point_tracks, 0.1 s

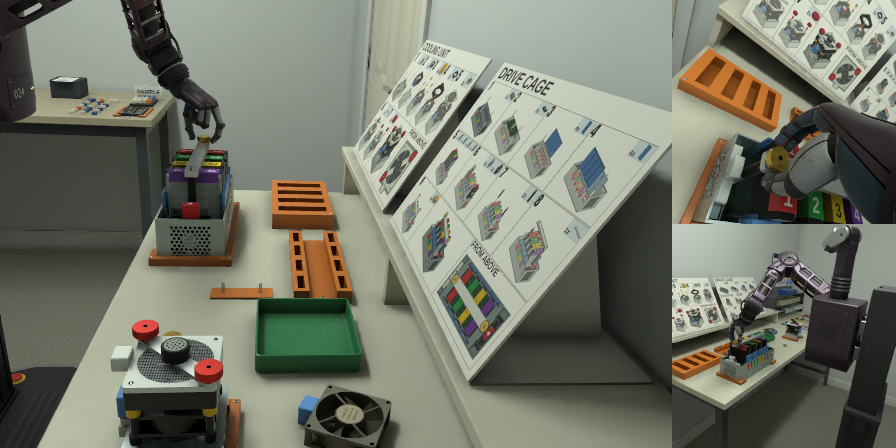R -278 -184 1179, -6 93 36, 98 13 -16, 34, tips 13 16 105, 20 63 106, 6 64 106, -8 34 51, -18 33 46. Base. Camera 458, 6 -93 -37
0: (200.5, 75.8, 1.135)
1: (189.6, 133.4, 1.183)
2: (214.1, 136.1, 1.175)
3: (0.013, 0.016, 0.105)
4: (0.020, 0.063, 0.106)
5: (0.006, 0.064, 0.106)
6: (-0.008, 0.034, 0.051)
7: (-0.018, 0.033, 0.046)
base: (0.000, 0.000, 0.000)

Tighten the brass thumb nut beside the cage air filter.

0: (200.1, 76.0, 1.135)
1: (188.2, 135.0, 1.171)
2: (214.8, 134.9, 1.187)
3: (0.012, 0.016, 0.105)
4: (0.020, 0.063, 0.105)
5: (0.006, 0.063, 0.106)
6: (-0.008, 0.034, 0.055)
7: (-0.018, 0.032, 0.049)
